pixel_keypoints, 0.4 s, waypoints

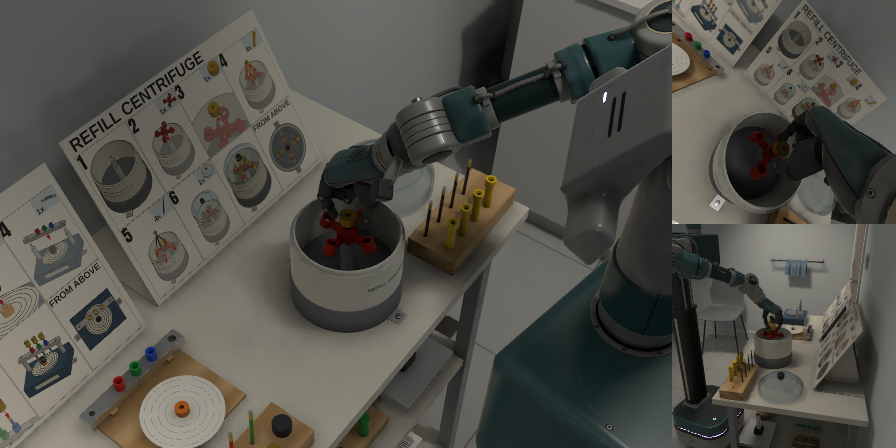R 17 -12 1371, -1 68 73, -90 -33 29, 18, tips 15 24 125, 15 70 125, 6 43 73, -10 40 65, -21 39 59. Base. Camera 1169, 1 -68 -74

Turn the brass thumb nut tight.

R512399501522490503500486498t500500500i500500500m500500501r500500501l500500500 B500500500
